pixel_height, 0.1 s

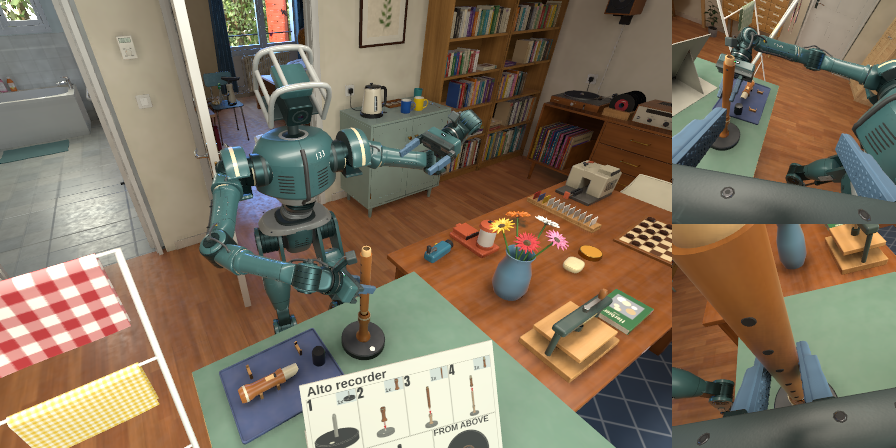R 72 675 688, 71 56 43, 52 1 -85, 26. L 230 437 954, -80 37 -48, -55 -10 83, 110. Base. Camera 908, -1 57 82, 100 2 0

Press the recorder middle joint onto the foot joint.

R366288221500500500474 L416160471 B500500500
